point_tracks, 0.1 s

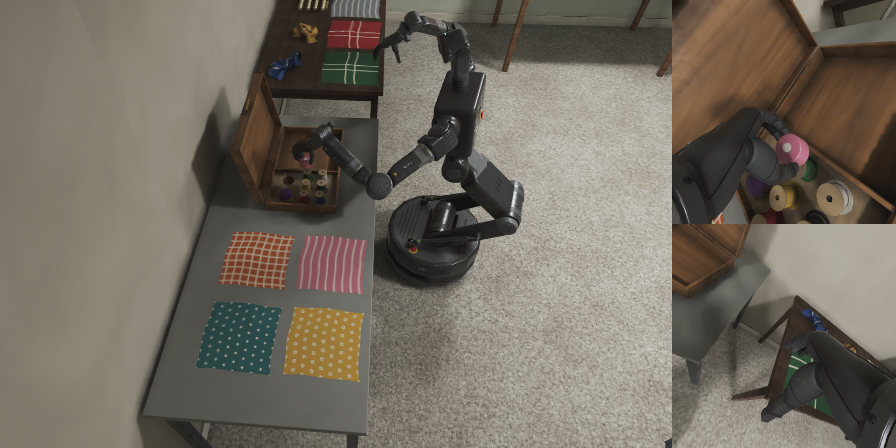R 250 -801 2282, 1 63 78, -99 -13 12, 96, tips 15 -12 123, 21 106 124, 4 106 125, -13 107 122, -28 104 102. L -134 -278 2024, 2 62 78, 84 41 -35, 42, tips 15 -18 125, 24 -76 125, 7 -74 125, -10 -42 56, -22 -41 51. Base. Camera 2336, -2 -62 -78
0: (388.1, 36.0, 2.189)
1: (398.1, 60.1, 2.276)
2: (374.4, 58.1, 2.289)
3: (0.015, -0.012, 0.123)
4: (0.021, 0.106, 0.124)
5: (0.004, 0.106, 0.125)
6: (-0.013, 0.107, 0.122)
7: (-0.028, 0.104, 0.102)
10: (301.8, 137.7, 1.930)
11: (310.0, 161.5, 2.013)
12: (298.2, 156.3, 2.035)
13: (0.015, -0.018, 0.125)
14: (0.024, -0.076, 0.125)
15: (0.007, -0.074, 0.125)
16: (-0.010, -0.042, 0.056)
17: (-0.022, -0.041, 0.051)
base: (0.000, 0.000, 0.000)

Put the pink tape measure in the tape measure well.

0: (388.2, 36.0, 2.189)
1: (398.1, 60.1, 2.276)
2: (374.4, 58.1, 2.289)
10: (293.9, 139.8, 1.923)
11: (301.1, 162.8, 2.009)
12: (291.8, 159.2, 2.024)
13: (0.016, -0.033, 0.122)
14: (0.023, -0.067, 0.124)
15: (0.006, -0.068, 0.123)
16: (-0.010, -0.042, 0.057)
17: (-0.021, -0.041, 0.051)
